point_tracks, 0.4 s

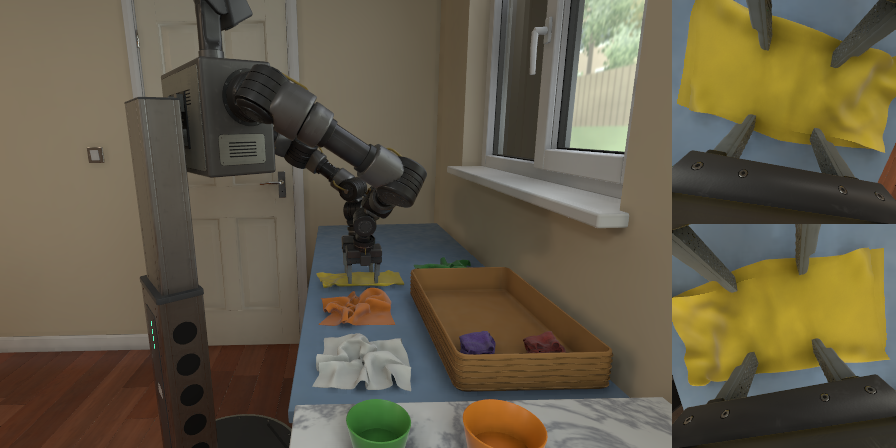R 89 182 1351, 0 91 42, 100 -4 7, 76. L 81 160 1452, 4 100 0, -100 4 -7, 76. Base. Camera 1299, -2 -97 -22
0: (362.9, 246.2, 1.300)
1: (347.5, 279.0, 1.348)
2: (376.4, 277.6, 1.355)
10: (356.4, 234.4, 1.452)
11: (344.2, 268.9, 1.449)
12: (371.3, 267.6, 1.456)
base: (0.000, 0.000, 0.000)

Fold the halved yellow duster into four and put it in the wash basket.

0: (362.9, 247.1, 1.300)
1: (347.5, 279.9, 1.348)
2: (376.4, 278.5, 1.355)
10: (356.3, 235.0, 1.453)
11: (344.1, 269.5, 1.450)
12: (371.2, 268.2, 1.456)
